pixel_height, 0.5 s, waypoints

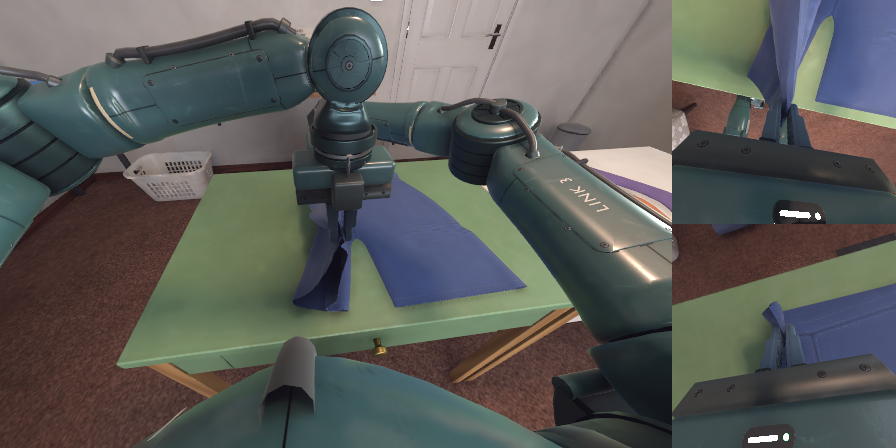R -22 322 612, -4 82 57, 100 -2 9, 7. L 7 235 235, -1 100 0, 99 1 14, 11. Base. Head -9 43. Camera 552, 0 68 73, 100 0 0

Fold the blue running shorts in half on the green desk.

R328162230500500500498 L340231317500500500495 B500423499
